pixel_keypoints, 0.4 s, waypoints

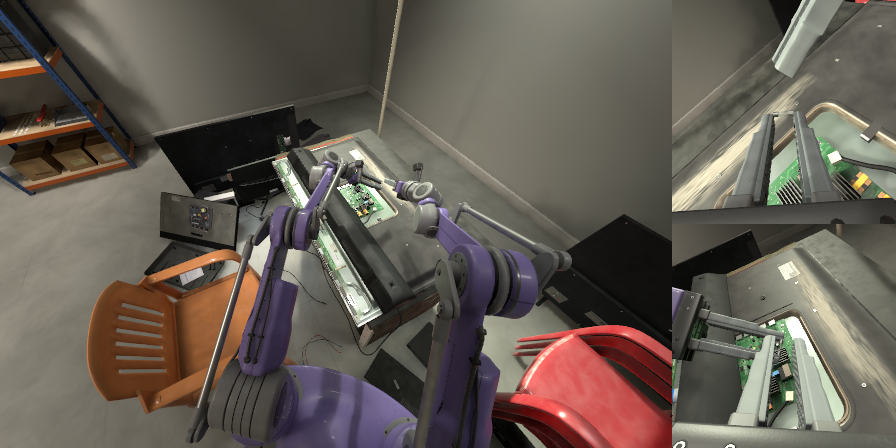R 214 -167 922, -28 -36 89, 93 13 35, 17. L 179 -165 975, 87 28 42, -15 93 -32, 19. Camera 846, 0 -60 -80

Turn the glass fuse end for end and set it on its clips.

R566448524546432516553437519 L517425501541442497541437494
